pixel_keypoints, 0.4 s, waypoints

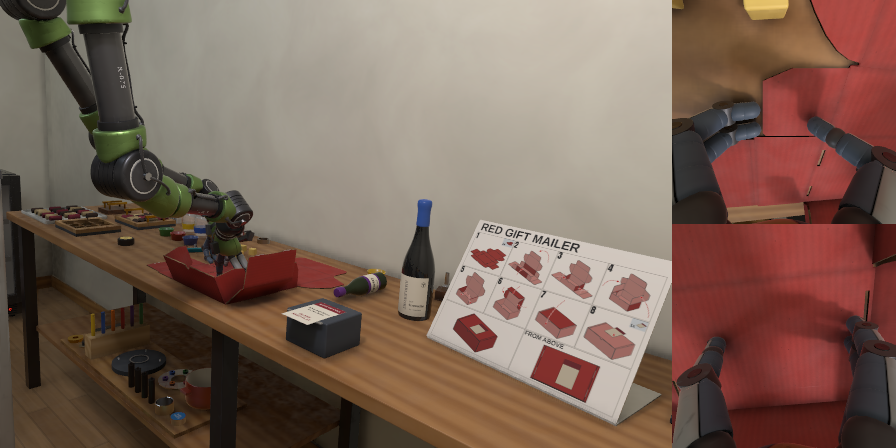R -281 161 1445, 12 93 34, 72 15 -68, 126, tips 0 -76 145, 12 74 146, -12 75 146. L -369 130 1654, 2 99 12, 72 7 -69, 46, tips 0 32 130, 12 -31 130, -12 -31 131. Base. Camera 463, 7 -98 -19

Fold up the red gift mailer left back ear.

R390531500385583498413600502t500512505i500500500m500476507 L385500494394559492380555496t500499500i500500500m500500500 B500500500
